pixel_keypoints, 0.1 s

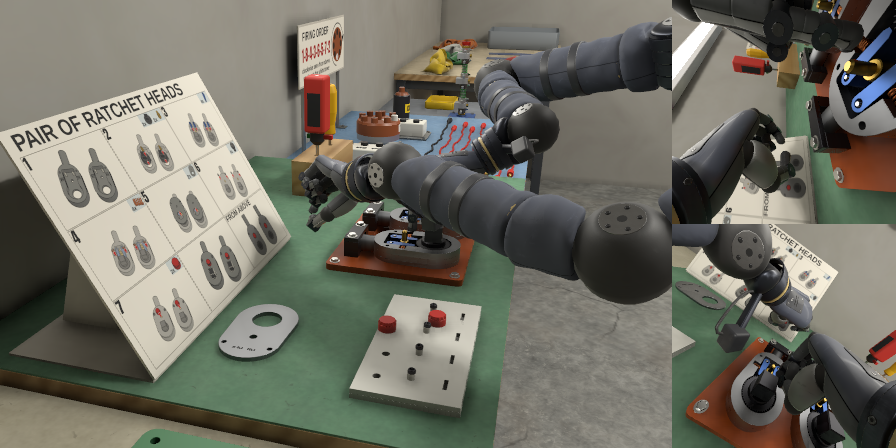R 119 0 1002, -35 89 27, -93 -38 3, 0, tips 22 44 80, 17 48 124, 6 44 74, -10 41 66, -22 38 59. L -44 -10 1015, -70 56 44, -3 59 -81, 5, tips 18 -33 106, 18 -62 108, 7 -44 74, -10 -40 66, -22 -39 59. Base. Camera 422, 0 -93 -37

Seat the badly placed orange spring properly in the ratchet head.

R607384503583497500571491498t500500500i500501501m500500500r500499501l500500500 L526419500470497498471481502t500501500i500500500m500500500r500500500l500500500 B500500500
